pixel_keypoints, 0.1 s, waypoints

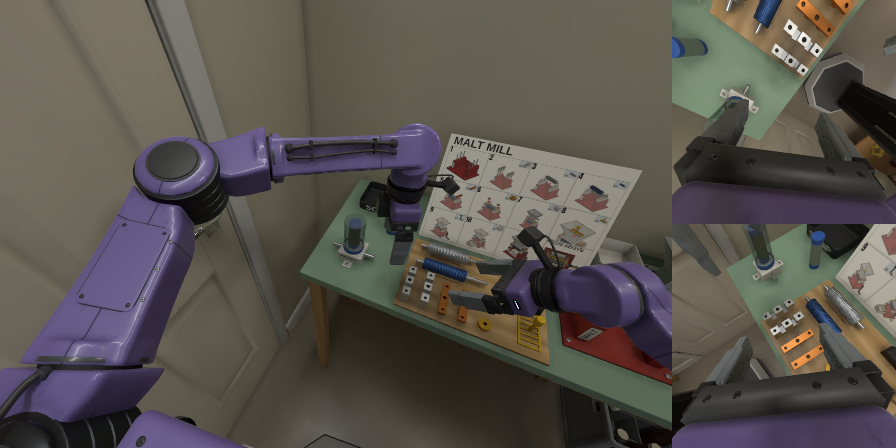R 269 116 541, -47 11 88, 75 -48 46, 94. L 124 35 580, -1 73 69, -2 69 -73, 94. Base. Camera 624, 0 -70 -72

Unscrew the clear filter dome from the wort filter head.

R700593499617610500648562499 L567451501558547509554489503
